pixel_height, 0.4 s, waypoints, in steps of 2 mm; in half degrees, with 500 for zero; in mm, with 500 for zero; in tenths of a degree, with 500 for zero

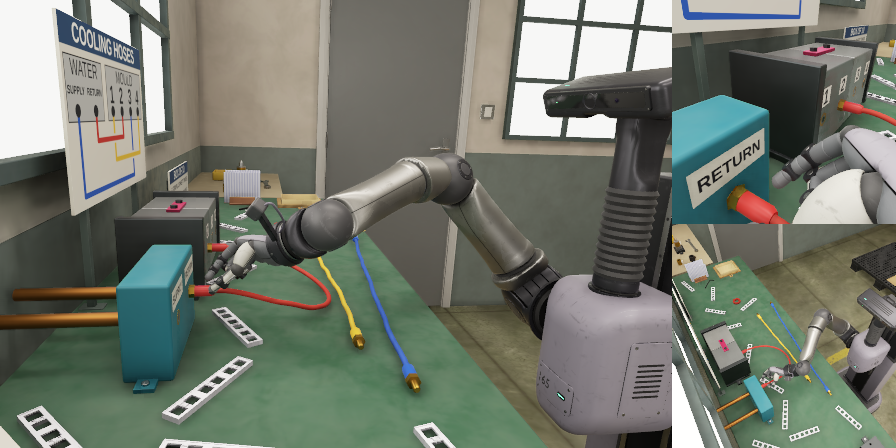R -173 243 647, -71 67 -22, -36 -7 93, 20, tips 13 16 104, 13 61 106, 5 36 55, -8 35 50. Base. Camera 1184, 1 23 97, 100 -4 0

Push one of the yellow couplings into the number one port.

R237261485513469511504t500497500i500503500m500500506r500499505 B500500500
